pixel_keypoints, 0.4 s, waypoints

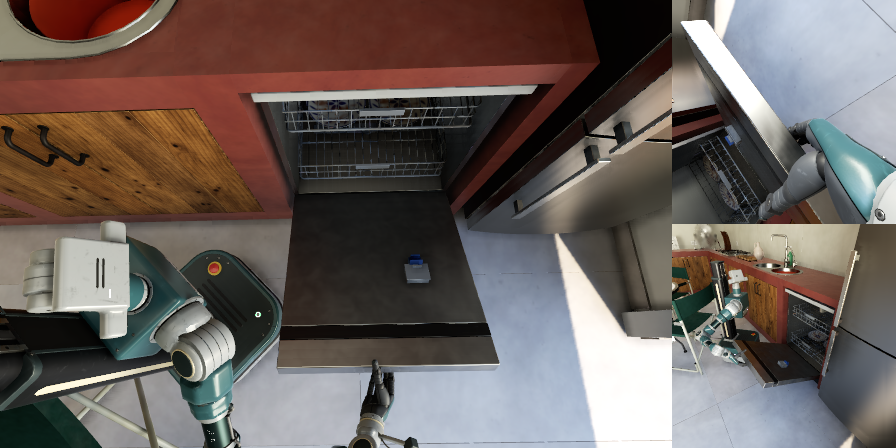R 124 378 952, 0 -92 40, 42 36 83, 96, tips 15 -12 123, 21 106 124, 4 106 125, -13 107 122, -28 104 102. Camera 1449, -2 -28 -96

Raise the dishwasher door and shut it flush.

R554764420536686414555683421t500500500i501495502
